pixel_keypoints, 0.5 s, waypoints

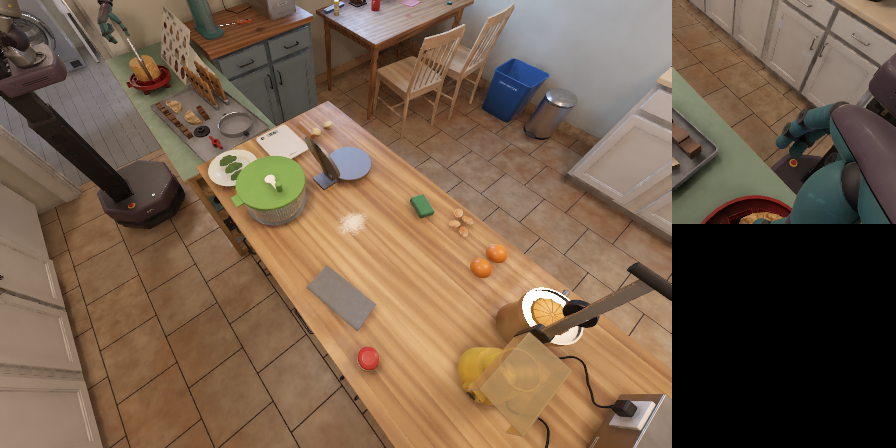R -1105 -959 1436, 33 63 70, -45 76 -47, 64, tips 15 7 124, 24 87 125, 6 87 125, -10 40 66, -22 39 59. Base. Camera 1852, -2 -53 -85

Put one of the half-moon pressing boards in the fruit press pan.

R293227496315258508310271505t500500500i500500500m500500500r500500499l500500500 B500500500
